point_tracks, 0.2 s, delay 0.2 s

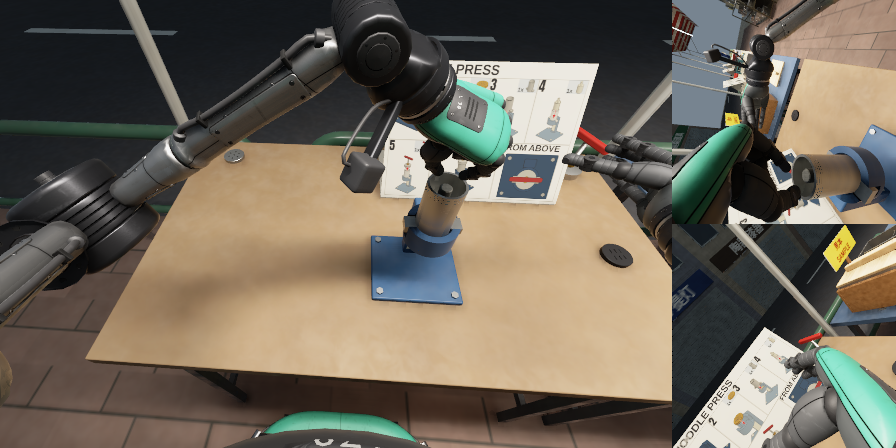R 379 -105 422, -46 -57 68, 89 -29 35, 96, tips 15 -12 123, 21 106 124, 4 106 125, -13 107 122, -28 104 102. L 154 -70 382, 18 18 97, -95 -24 22, 10, tips 16 -29 124, 16 -63 126, 7 -45 63, -10 -43 56, -22 -42 50. Base. Head 3 47. Camera 523, 0 -63 -78
0: (706.3, 192.0, 0.340)
1: (572.4, 159.1, 0.401)
2: (618.5, 142.7, 0.442)
3: (0.015, -0.012, 0.123)
4: (0.021, 0.106, 0.124)
5: (0.004, 0.106, 0.125)
6: (-0.013, 0.107, 0.122)
7: (-0.028, 0.104, 0.102)
10: (480.3, 122.6, 0.265)
11: (440.7, 167.5, 0.385)
12: (464.3, 172.0, 0.378)
13: (0.016, -0.029, 0.124)
14: (0.016, -0.063, 0.126)
15: (0.007, -0.045, 0.063)
16: (-0.010, -0.043, 0.056)
17: (-0.022, -0.042, 0.050)
base: (0.000, 0.000, 0.000)
head: (0.057, 0.812)

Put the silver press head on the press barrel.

0: (706.4, 192.0, 0.340)
1: (572.5, 159.1, 0.401)
2: (618.5, 142.7, 0.442)
10: (489.9, 102.6, 0.249)
11: (444.9, 155.9, 0.369)
12: (470.8, 160.6, 0.362)
13: (0.015, -0.028, 0.124)
14: (0.015, -0.065, 0.125)
15: (0.007, -0.044, 0.071)
16: (-0.010, -0.041, 0.063)
17: (-0.022, -0.040, 0.055)
head: (0.055, 0.811)
